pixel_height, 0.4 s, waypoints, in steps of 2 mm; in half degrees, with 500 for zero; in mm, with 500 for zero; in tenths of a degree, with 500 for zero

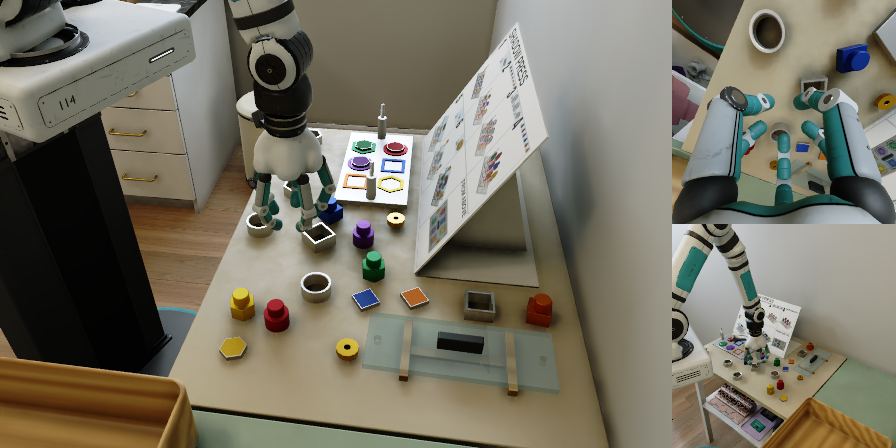R -75 545 715, 0 100 1, 91 1 -42, 48, tips 0 -32 147, 30 -10 147, 19 26 147, -19 26 146, -30 -10 146. Base. Camera 1418, -1 62 78, 100 1 0

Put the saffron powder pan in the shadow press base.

R257256439499550500499t500500500i500500500m500501500r500500500l500500500 B500500500
